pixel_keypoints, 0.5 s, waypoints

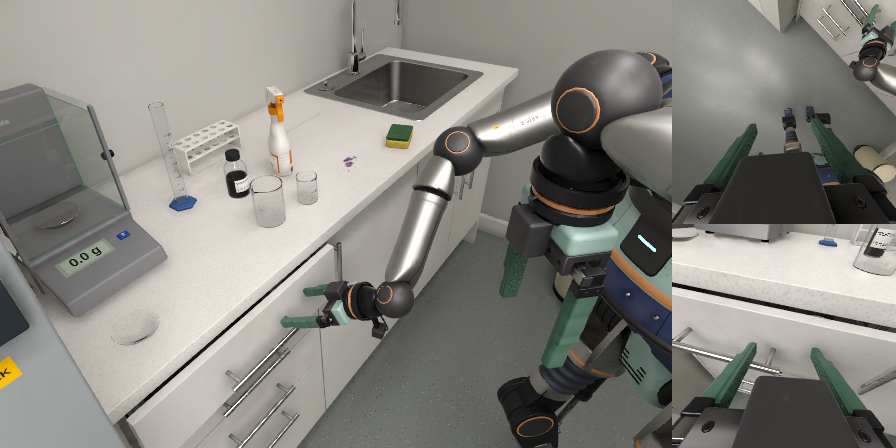R -75 168 925, -77 17 61, 43 -56 71, 80. L 196 95 459, 3 80 60, -15 -59 79, 80. Camera 749, -3 -80 -60

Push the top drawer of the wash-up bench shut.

R485599532429633528455582530 L723497501669588501718700501
